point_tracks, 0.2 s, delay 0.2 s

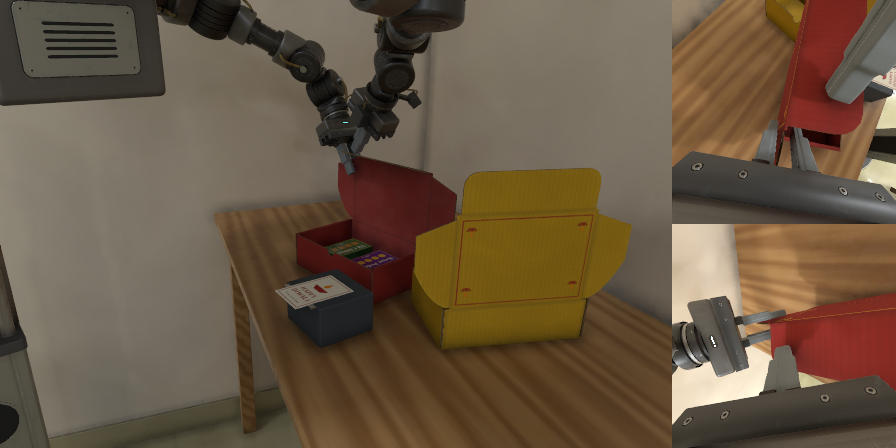R 48 -171 1095, -30 60 74, 52 75 -40, 0. L 44 -131 1170, 33 93 -12, -77 20 -61, 18. Base. Camera 475, 0 -94 -34
0: (376.2, 103.0, 1.006)
1: (354.2, 142.3, 1.099)
2: (359.1, 148.6, 1.091)
10: (336.7, 121.1, 1.185)
11: (347.6, 168.5, 1.159)
12: (359.8, 166.4, 1.182)
base: (0.000, 0.000, 0.000)

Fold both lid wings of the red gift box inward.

0: (408.1, 83.5, 0.947)
1: (377.6, 126.8, 1.038)
2: (396.9, 139.6, 1.025)
10: (334.1, 118.8, 1.191)
11: (341.8, 167.6, 1.173)
12: (354.9, 165.3, 1.198)
